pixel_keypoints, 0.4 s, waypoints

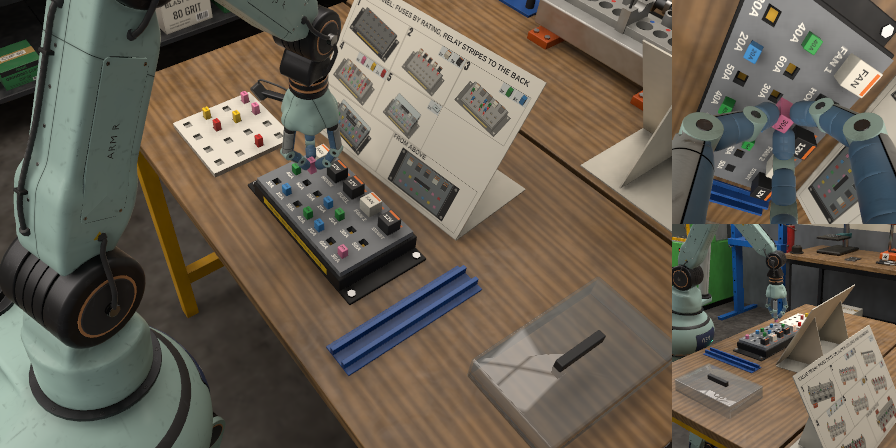R -41 -110 1078, 0 64 77, 81 -45 38, 11, tips 0 -13 146, 12 7 146, -12 7 146. Base. Camera 861, 0 -66 -76

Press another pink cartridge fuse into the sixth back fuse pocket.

R507379463501464467512456464t500507497i492495495m510495495
